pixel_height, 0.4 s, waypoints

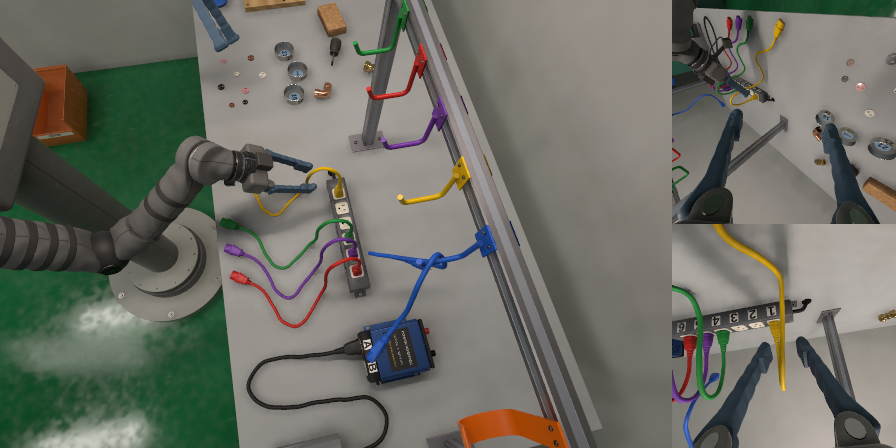R -43 792 403, 80 58 16, -19 0 98, 39. L -237 678 703, 47 71 -53, -4 61 79, 124. Camera 910, 3 94 34, 100 -3 0

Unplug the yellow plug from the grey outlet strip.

R336188068500500499492 L226040232500500500500
